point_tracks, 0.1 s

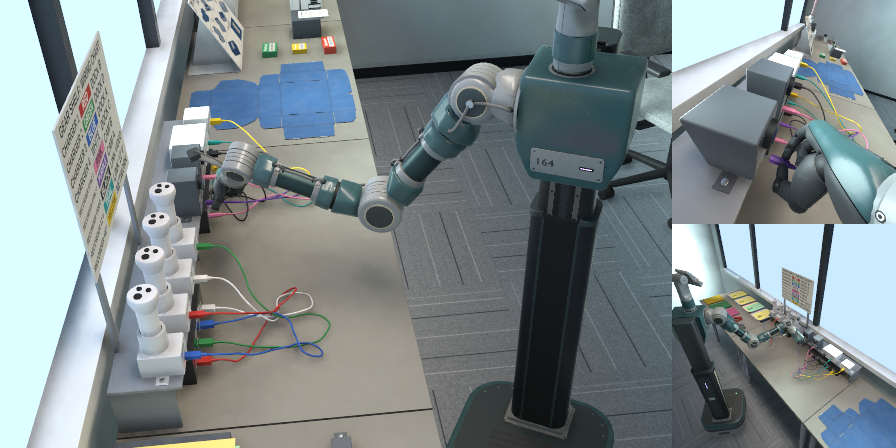R -290 -45 1932, -35 78 52, -1 -56 83, 1, tips 18 35 106, 19 55 108, 7 45 62, -10 43 55, -22 42 51. Base. Camera 1168, -5 -82 -57
0: (228.1, 163.5, 1.869)
1: (213.9, 206.6, 1.924)
2: (214.8, 201.9, 1.941)
3: (0.018, 0.035, 0.106)
4: (0.019, 0.055, 0.108)
5: (0.007, 0.045, 0.062)
6: (-0.010, 0.043, 0.055)
7: (-0.022, 0.042, 0.051)
base: (0.000, 0.000, 0.000)

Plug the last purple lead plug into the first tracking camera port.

0: (227.3, 162.6, 1.866)
1: (213.1, 205.4, 1.922)
2: (214.3, 200.9, 1.939)
3: (0.020, 0.045, 0.101)
4: (0.021, 0.046, 0.102)
7: (-0.022, 0.042, 0.050)
